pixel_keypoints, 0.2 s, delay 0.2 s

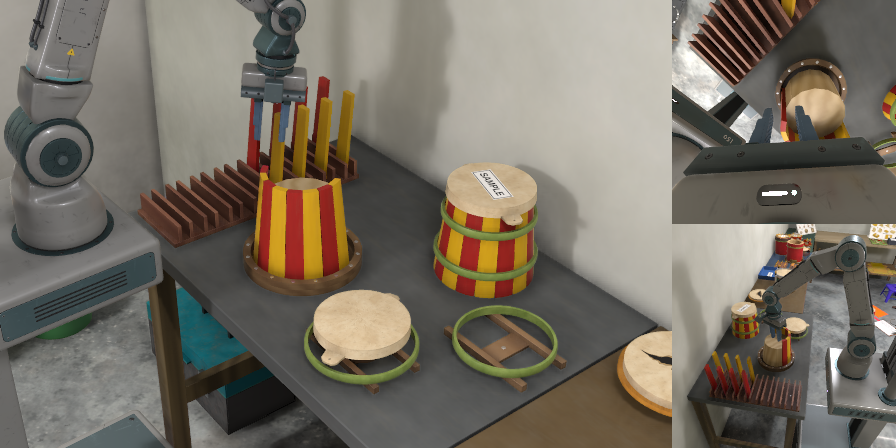R -117 -161 1790, -11 86 49, 99 7 9, 32. Camera 1071, 1 -84 -54

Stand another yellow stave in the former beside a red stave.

R444229557428323548453319558
